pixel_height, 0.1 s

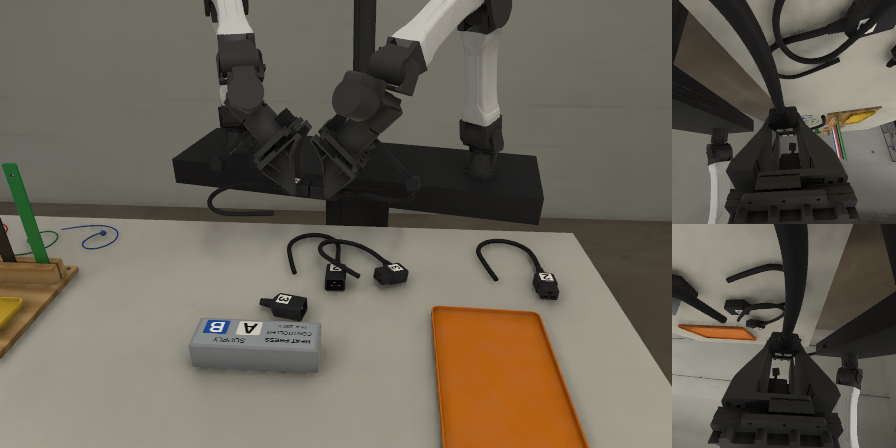R -83 415 880, 67 72 -20, 27 1 96, 32. L -8 413 861, -66 73 18, -27 0 -96, 34. Camera 539, 0 49 87, 100 1 0

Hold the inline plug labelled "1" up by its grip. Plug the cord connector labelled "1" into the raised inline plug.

R292184124500500500490 L331188127500500501490
